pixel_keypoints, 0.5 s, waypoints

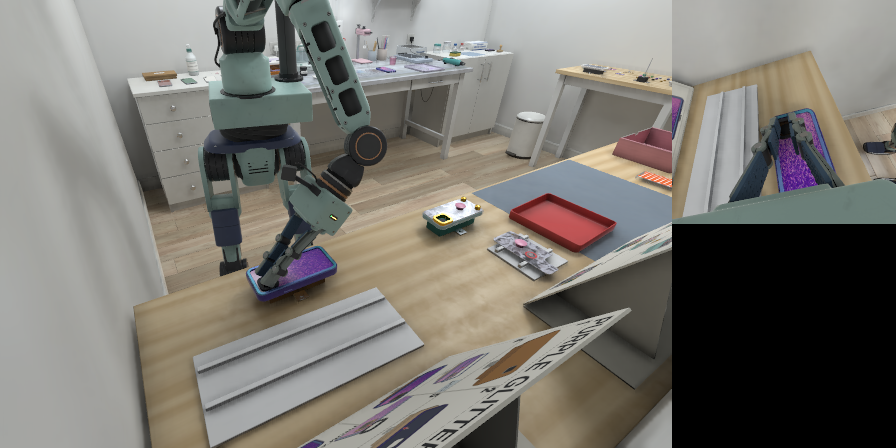R -121 86 629, -61 79 11, -50 -49 71, 17. Camera 498, 1 -82 -57

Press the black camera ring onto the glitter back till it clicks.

R472491499437578500430560500
